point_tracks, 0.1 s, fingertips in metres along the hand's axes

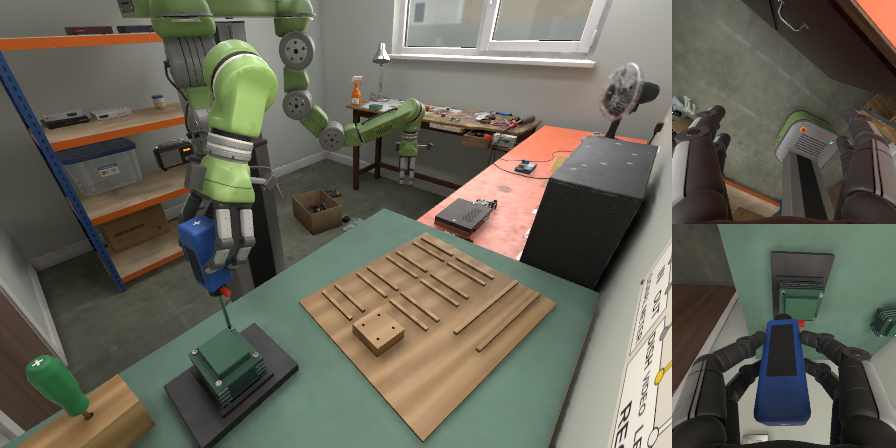R -186 49 468, -25 94 22, 76 33 -56, 34, tips 19 -26 146, 18 24 145, -18 26 145, -18 -26 146. L 285 -200 1285, 2 84 54, -15 54 -83, 126, tips 18 74 147, 18 -74 147, -18 -74 147, -18 74 147. Base. Camera 1378, -3 -84 -54
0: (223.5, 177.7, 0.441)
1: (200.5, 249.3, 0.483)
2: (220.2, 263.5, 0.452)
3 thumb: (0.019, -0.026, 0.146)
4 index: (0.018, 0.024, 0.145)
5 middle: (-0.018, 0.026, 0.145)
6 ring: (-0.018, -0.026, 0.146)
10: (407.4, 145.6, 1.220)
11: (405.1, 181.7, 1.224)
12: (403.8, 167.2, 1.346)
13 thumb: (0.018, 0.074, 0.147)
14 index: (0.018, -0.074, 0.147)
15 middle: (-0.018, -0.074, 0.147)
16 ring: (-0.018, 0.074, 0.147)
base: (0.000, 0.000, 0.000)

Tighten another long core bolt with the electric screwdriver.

0: (220.6, 168.2, 0.433)
1: (200.3, 244.2, 0.470)
2: (215.7, 253.9, 0.449)
3 thumb: (0.019, -0.003, 0.137)
4 index: (0.018, -0.007, 0.132)
5 middle: (-0.017, -0.008, 0.132)
6 ring: (-0.017, 0.008, 0.132)
10: (407.3, 145.5, 1.220)
11: (405.0, 181.7, 1.224)
12: (403.7, 167.2, 1.346)
